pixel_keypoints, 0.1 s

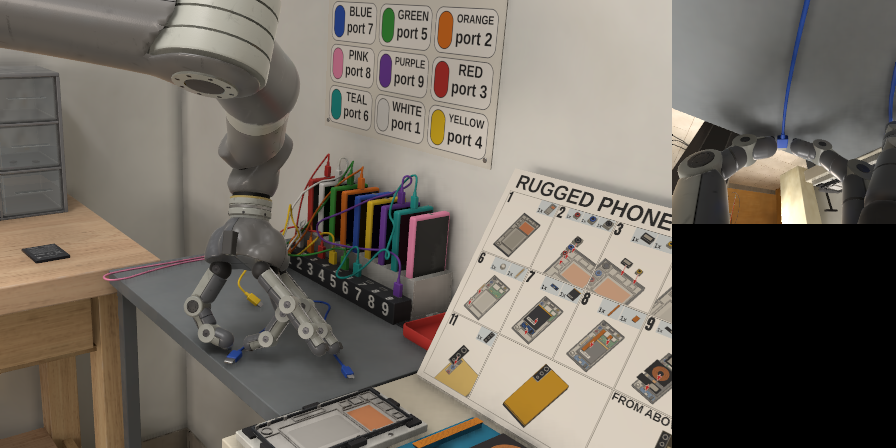R -132 167 1027, -7 99 -12, 96 4 -29, 15, tips 0 -20 158, 30 125 157, 0 18 160, -30 124 157. Base. Camera 473, 4 -96 -29

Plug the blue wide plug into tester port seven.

R410554501389684502416687501t500501500i500500500m500499500r500501499 B500500500
